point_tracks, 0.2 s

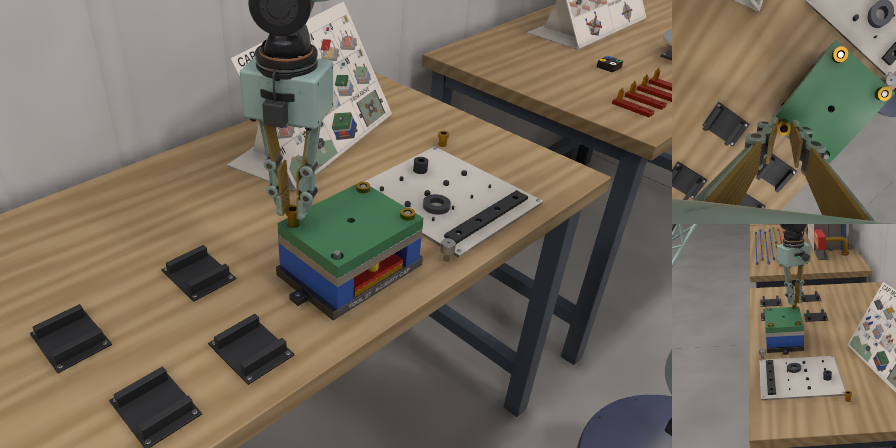R -72 -38 1103, 0 80 59, 95 19 -25, 23. Camera 780, 0 -80 -60
0: (289.1, 136.7, 1.032)
1: (279.9, 197.8, 1.109)
2: (304.0, 202.5, 1.098)

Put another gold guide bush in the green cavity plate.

0: (289.3, 140.5, 1.036)
1: (286.5, 202.4, 1.110)
2: (297.6, 204.6, 1.105)
